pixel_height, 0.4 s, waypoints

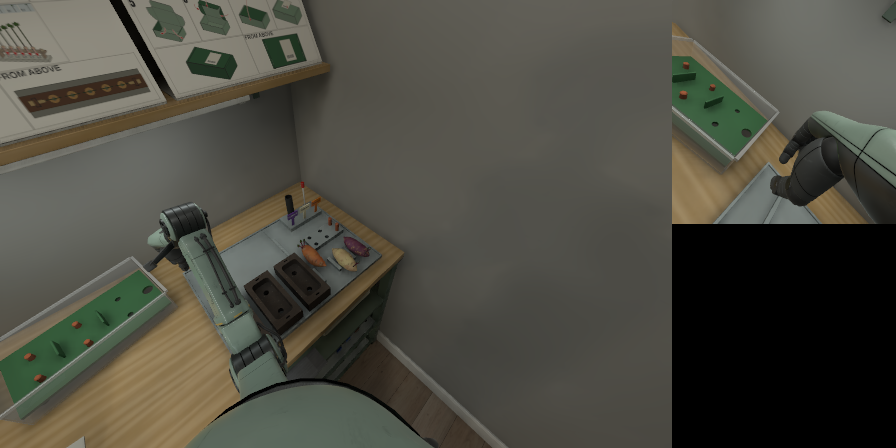R -451 606 440, -6 100 3, -86 -6 51, 11, tips 19 35 148, 21 78 150, 8 52 89, -13 48 79. Base. Camera 748, 0 71 70, 100 0 0

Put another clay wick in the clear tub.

R231243144500520499501t500500500i500500500m500500500r500500500 B500500500
